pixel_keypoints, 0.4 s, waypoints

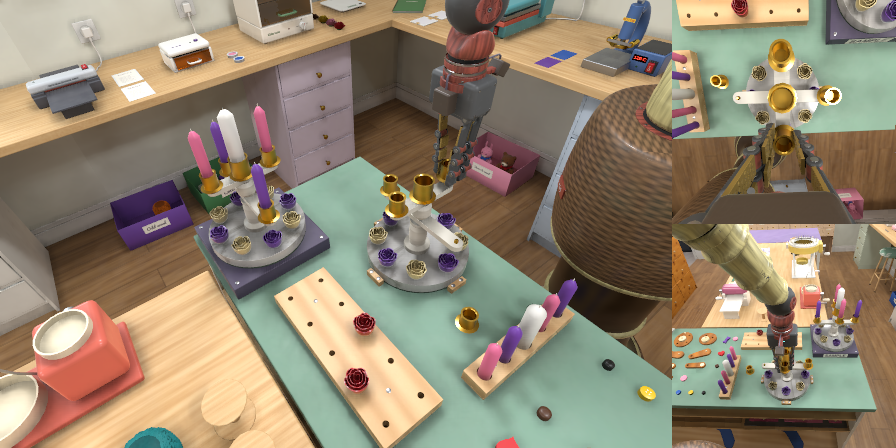R 208 -104 718, 6 71 70, -57 -55 61, 28. Camera 639, -7 -71 -70

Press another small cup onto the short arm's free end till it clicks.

R619333511618428513603414505
